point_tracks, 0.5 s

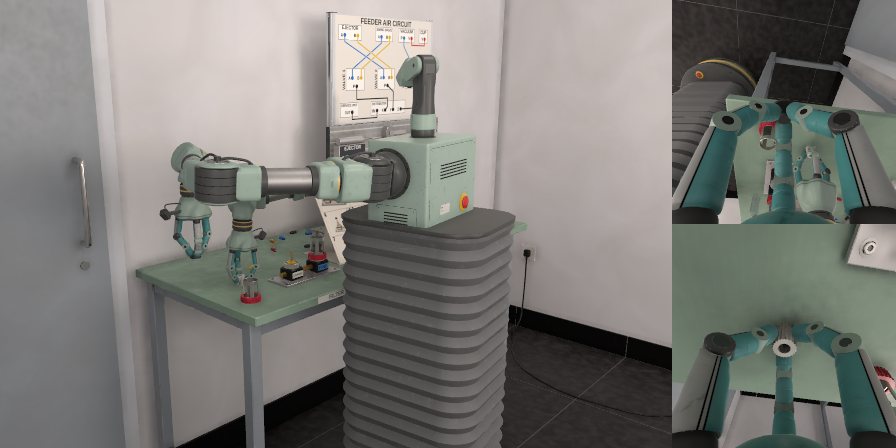R -288 160 1943, -6 97 24, 40 24 -88, 18, tips 0 -16 146, 15 9 146, -15 9 146. L -366 71 1671, 0 97 23, -99 -2 10, 7, tips 0 11 146, 10 -7 145, -10 -6 145. Base. Camera 632, 0 -97 -23
0: (240.9, 237.7, 1.915)
1: (238.1, 274.0, 1.960)
2: (241.4, 277.9, 1.927)
3: (0.000, -0.016, 0.146)
4: (0.015, 0.009, 0.146)
5: (-0.015, 0.009, 0.146)
10: (191.7, 205.3, 1.643)
11: (189.1, 250.3, 1.672)
12: (199.2, 250.6, 1.669)
13: (0.000, 0.011, 0.146)
14: (0.010, -0.007, 0.145)
15: (-0.010, -0.006, 0.145)
base: (0.000, 0.000, 0.000)

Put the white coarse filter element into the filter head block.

0: (248.5, 218.7, 1.907)
1: (246.2, 256.3, 1.946)
2: (248.3, 258.6, 1.925)
3: (0.000, -0.004, 0.140)
4: (-0.002, -0.001, 0.137)
5: (0.001, -0.001, 0.137)
10: (191.8, 205.2, 1.643)
11: (185.9, 250.1, 1.673)
12: (202.5, 250.6, 1.669)
13: (0.000, -0.012, 0.131)
14: (-0.021, 0.012, 0.117)
15: (0.021, 0.011, 0.119)
